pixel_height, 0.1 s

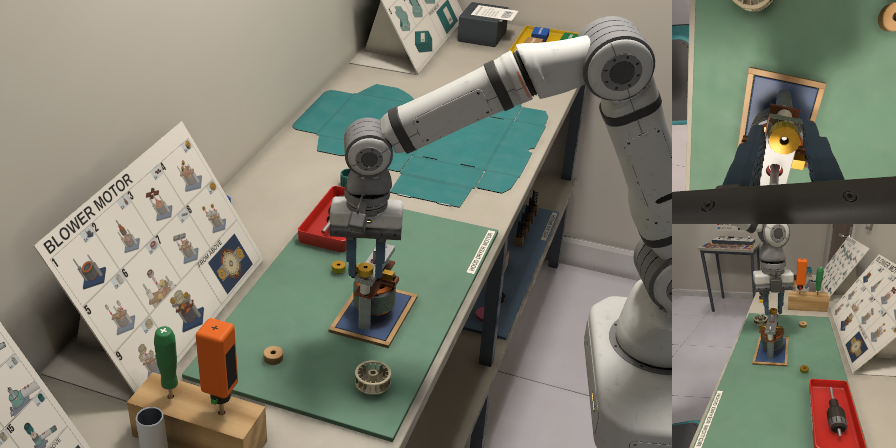R 46 928 1269, 0 100 0, -99 0 10, 32. Camera 1067, 0 55 83, 100 0 0

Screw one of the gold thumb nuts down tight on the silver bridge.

R364267139501442500500
